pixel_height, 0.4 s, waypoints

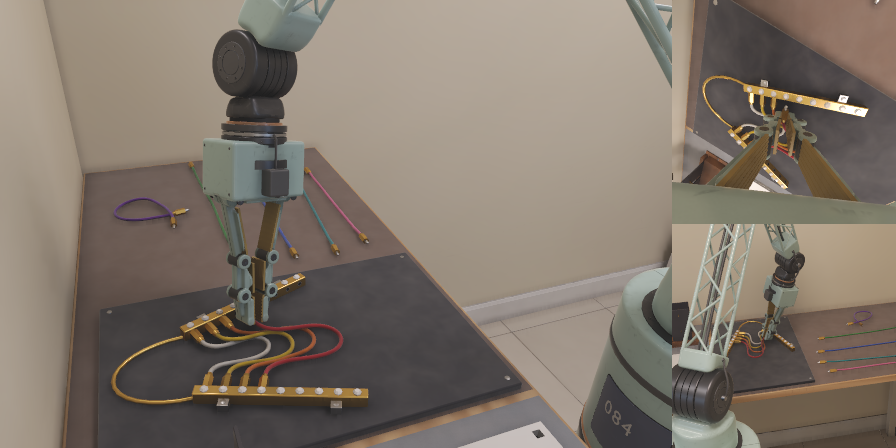R -113 495 645, -2 95 -30, 74 22 63, 10. Base. Camera 547, 1 48 88, 100 -2 0

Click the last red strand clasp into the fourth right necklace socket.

R248308043497499498490 B500500500
